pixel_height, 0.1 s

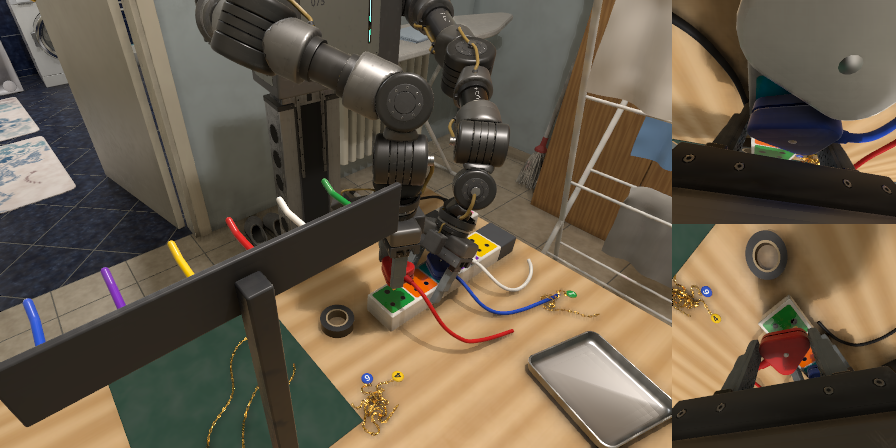R 84 499 527, 0 100 -1, -20 1 98, 57. L 153 591 574, -40 87 -30, 60 0 -80, 68. Camera 618, -1 61 79, 100 2 0

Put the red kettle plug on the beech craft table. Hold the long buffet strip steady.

R384262120502507498491 L420284028500500500491
